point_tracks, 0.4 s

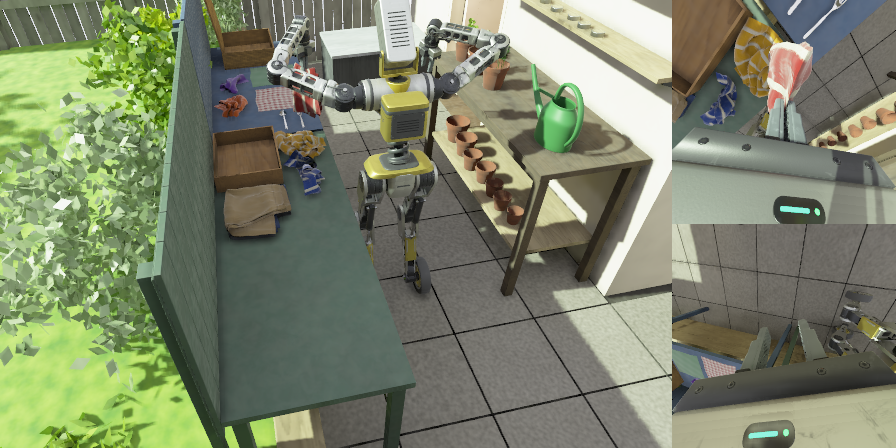R 436 -758 2307, -1 55 83, 51 72 -47, 40. L -147 -723 2237, 2 75 66, 69 -49 53, 4. Base. Camera 2112, -3 -75 -66
0: (430.1, 43.9, 2.207)
1: (421.9, 61.9, 2.321)
2: (429.3, 69.0, 2.293)
10: (301.7, 42.4, 2.157)
11: (305.4, 67.2, 2.243)
12: (301.7, 68.8, 2.231)
base: (0.000, 0.000, 0.000)

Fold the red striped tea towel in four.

10: (295.5, 43.6, 2.150)
11: (298.9, 68.2, 2.238)
12: (295.1, 70.1, 2.223)
